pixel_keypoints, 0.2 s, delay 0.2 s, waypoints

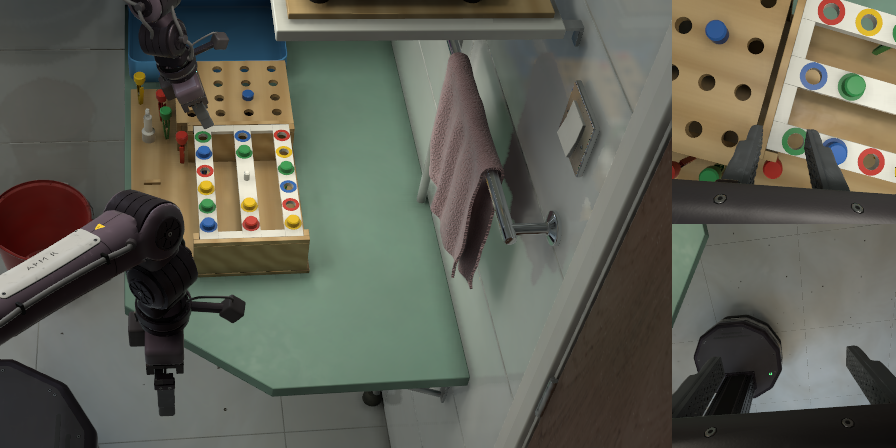R -226 194 1461, -9 65 76, 10 76 -64, 110. L -247 -207 2039, 24 55 80, 30 74 -60, 37. Base. Camera 2317, 9 -65 -76

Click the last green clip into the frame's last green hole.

R330638500332656500332778500 L312245515339324515332294515 B500500500
